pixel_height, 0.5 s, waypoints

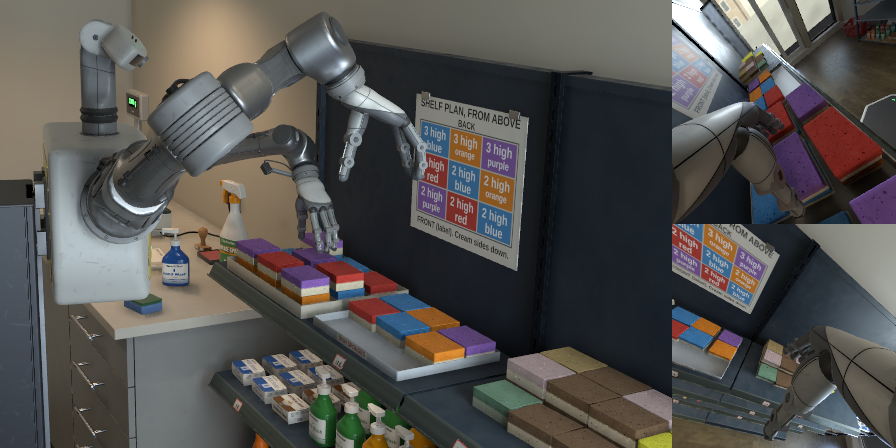R 76 317 1584, 0 100 0, 95 0 30, 104, tips 9 -10 133, 25 112 135, 7 113 135, -11 113 131. L -43 626 2271, 0 100 0, -48 0 88, 104, tips 8 13 132, 25 -115 134, 7 -115 134, -11 -116 131. Base. Camera 733, 1 25 97, 100 -3 0

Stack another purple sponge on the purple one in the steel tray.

R376170417 L310251080498498499500t500495501i500503501m500501501r500503501 B500500500
